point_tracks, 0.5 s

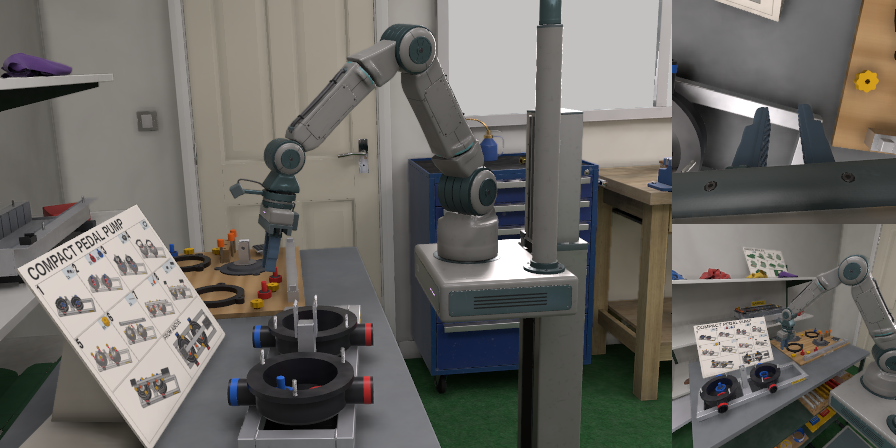R -138 82 1448, -15 98 15, -29 -19 94, 24. Base. Camera 1399, -4 -97 -22
0: (276.2, 205.9, 1.430)
1: (270.2, 265.5, 1.427)
2: (265.9, 260.3, 1.468)
base: (0.000, 0.000, 0.000)

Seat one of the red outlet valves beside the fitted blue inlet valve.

0: (273.0, 205.4, 1.556)
1: (268.3, 260.1, 1.556)
2: (264.8, 255.3, 1.597)
